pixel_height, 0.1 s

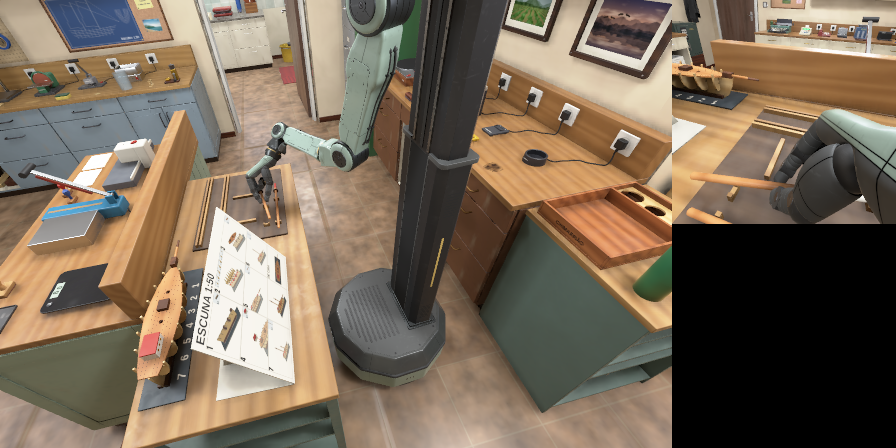R -333 714 930, 11 85 -52, -98 0 -19, 0, tips 19 44 148, 22 67 151, 8 54 77, -14 50 68. Base. Camera 796, -5 68 73, 100 7 0

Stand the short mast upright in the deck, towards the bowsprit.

R262197082500499501501t503514495i502485495m500500499r500502499 B500500500
